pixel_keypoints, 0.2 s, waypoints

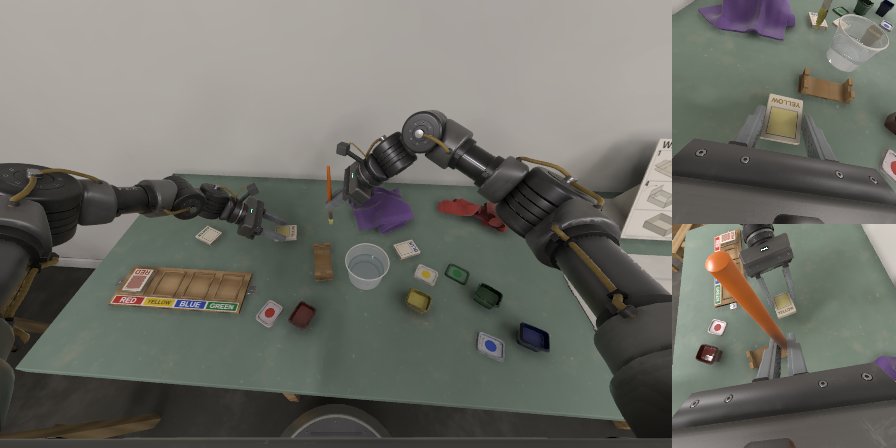R -14 -53 666, -67 45 59, 7 -75 66, 10. L -163 18 763, 78 37 51, 8 74 -67, 51. Base. Head 0 48. Camera 641, 0 -67 -74

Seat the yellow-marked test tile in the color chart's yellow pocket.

R549438428511483439511474431 L383507437427533466424509457 B500500500
